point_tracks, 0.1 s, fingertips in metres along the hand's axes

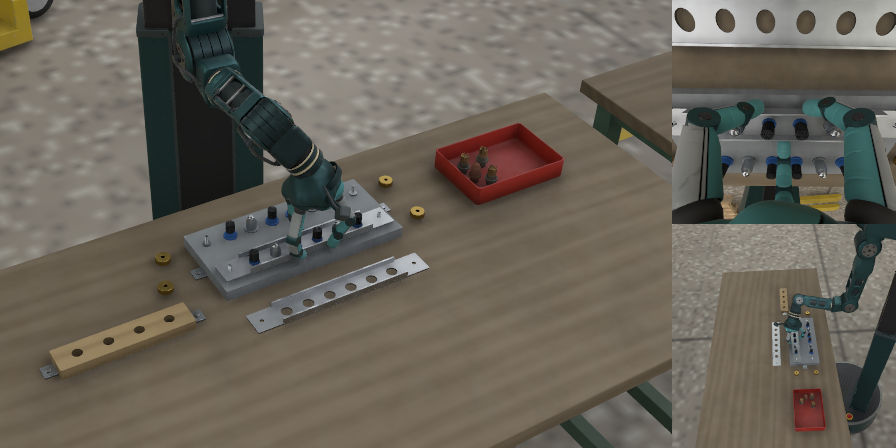R -41 27 1865, -3 78 63, -100 0 -5, 56, tips 0 -35 151, 29 17 151, -35 20 152. Base. Camera 1229, 4 -78 -63
0: (311.6, 181.7, 1.789)
1: (332.9, 239.4, 1.866)
2: (287.4, 239.3, 1.863)
3 thumb: (0.000, -0.035, 0.151)
4 index: (0.029, 0.017, 0.151)
5 middle: (-0.035, 0.020, 0.152)
base: (0.000, 0.000, 0.000)

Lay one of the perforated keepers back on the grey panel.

0: (311.6, 181.3, 1.789)
1: (340.8, 239.1, 1.867)
2: (279.4, 239.0, 1.862)
3 thumb: (0.000, -0.050, 0.152)
4 index: (0.044, 0.025, 0.152)
5 middle: (-0.043, 0.025, 0.152)
